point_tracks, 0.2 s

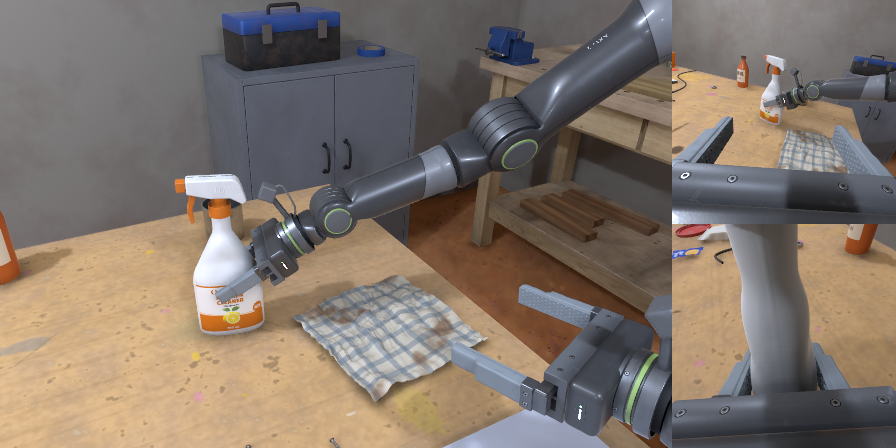R -178 93 886, -84 54 8, -22 -46 86, 56. L 162 100 549, -69 -28 67, 72 -38 58, 110. Camera 1363, 0 -88 -47
0: (285.6, 240.9, 0.876)
1: (224.2, 295.3, 0.853)
2: (221.9, 268.9, 0.918)
10: (625.6, 380.7, 0.469)
11: (532.5, 294.0, 0.587)
12: (460.7, 358.8, 0.511)

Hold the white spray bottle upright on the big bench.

0: (285.9, 239.2, 0.873)
1: (224.2, 293.1, 0.852)
2: (222.1, 268.1, 0.913)
10: (624.0, 380.4, 0.469)
11: (531.2, 293.7, 0.587)
12: (459.2, 358.4, 0.511)
